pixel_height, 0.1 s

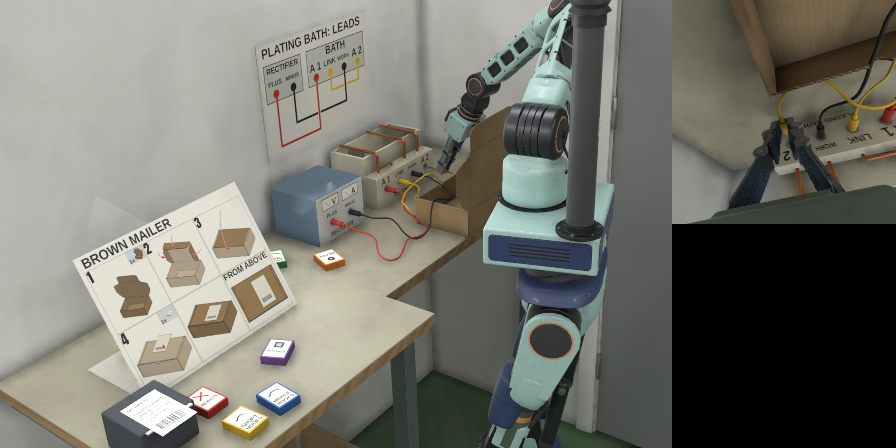R 227 928 2254, -34 89 30, -66 0 -75, 12. Base. Camera 993, -3 43 90, 100 8 0

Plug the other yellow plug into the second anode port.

R441163067500500500488 B500500500
